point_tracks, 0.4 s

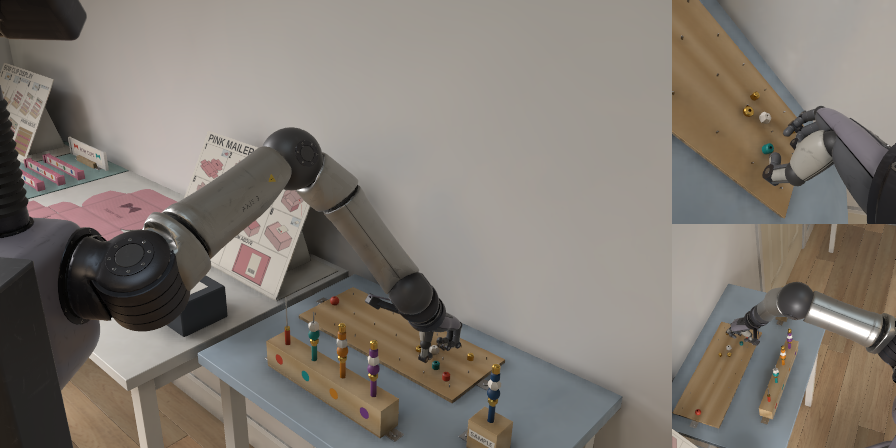R 182 237 1247, 1 91 42, 72 -29 62, 18, tips 14 18 91, 14 60 92, 5 36 62, -8 34 55. Base. Camera 764, -1 -91 -41
0: (439.5, 296.8, 1.197)
1: (429.3, 358.6, 1.236)
2: (442.4, 350.0, 1.259)
3: (0.014, 0.018, 0.091)
4: (0.014, 0.060, 0.092)
5: (0.005, 0.036, 0.062)
6: (-0.008, 0.034, 0.055)
base: (0.000, 0.000, 0.000)

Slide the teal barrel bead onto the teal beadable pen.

0: (439.3, 310.7, 1.210)
1: (430.7, 370.5, 1.251)
2: (440.8, 363.7, 1.269)
3: (0.015, 0.024, 0.091)
4: (0.015, 0.054, 0.092)
